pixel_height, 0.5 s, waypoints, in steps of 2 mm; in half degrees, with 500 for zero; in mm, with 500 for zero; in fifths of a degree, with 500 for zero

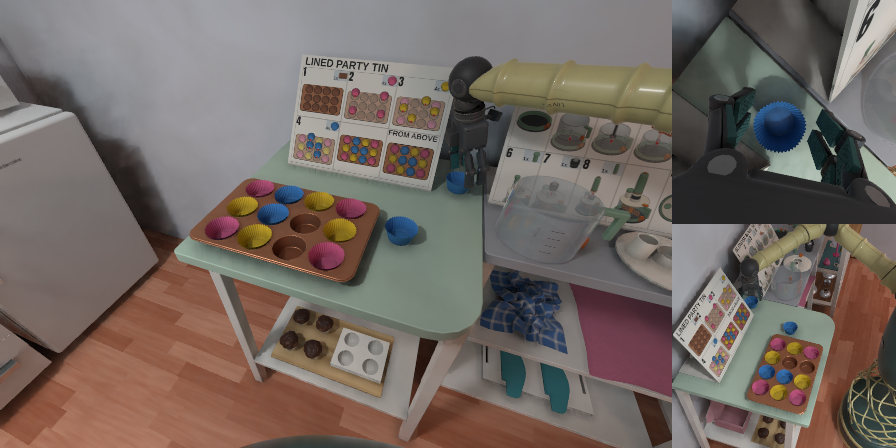R 337 412 672, 26 97 3, 10 0 -100, 80. Head 9 41. Camera 1265, 0 66 75, 100 0 0

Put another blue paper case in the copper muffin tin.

R465174422500500500483
